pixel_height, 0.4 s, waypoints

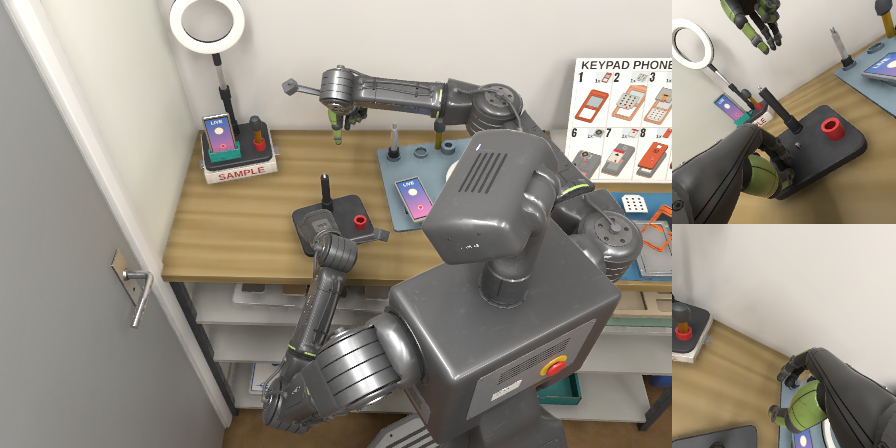R -37 962 1030, -6 100 -4, 23 5 97, 34, tips 15 22 125, 23 71 125, 6 71 125, -10 40 66, -22 39 59. L -83 1116 847, -9 95 28, 31 30 -90, 1, tips 15 -40 123, 24 -56 125, 6 -56 125, -10 -40 66, -22 -39 60. Base. Camera 1148, -4 78 62, 100 5 0

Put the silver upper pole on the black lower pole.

R371114172503477499499t500500500i500500500m500501500r500500500l500500499 L324243015498500500522t500522504i500500500m500500500r500500500l500500500 B500500500
